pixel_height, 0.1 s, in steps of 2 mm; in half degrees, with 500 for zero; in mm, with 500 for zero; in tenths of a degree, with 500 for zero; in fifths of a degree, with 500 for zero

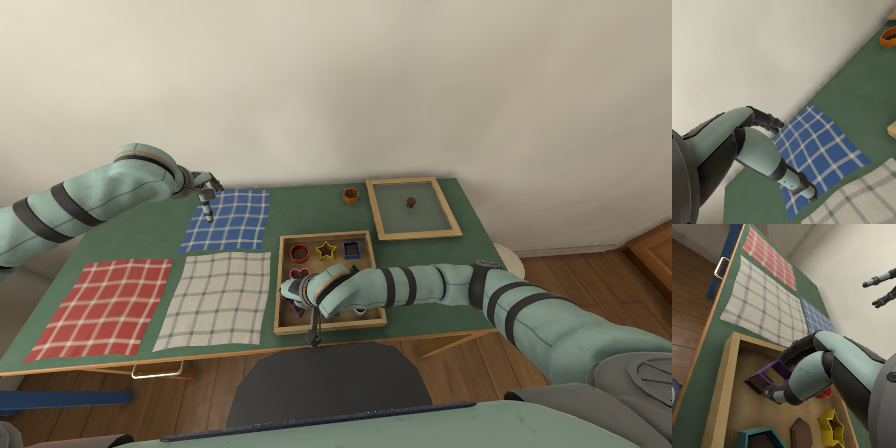R -89 562 177, 0 100 0, -87 0 49, 32, tips 11 16 104, 18 60 105, 4 61 106. L -291 425 373, 0 100 0, 9 0 -100, 81, tips 13 10 103, 18 -89 104, 3 -90 105. Base. Head -5 50. Camera 1422, 1 81 59, 100 -1 0

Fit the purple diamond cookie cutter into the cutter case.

R296302428501498500485t500513497i499493499m500494499 L214201499 B500500500
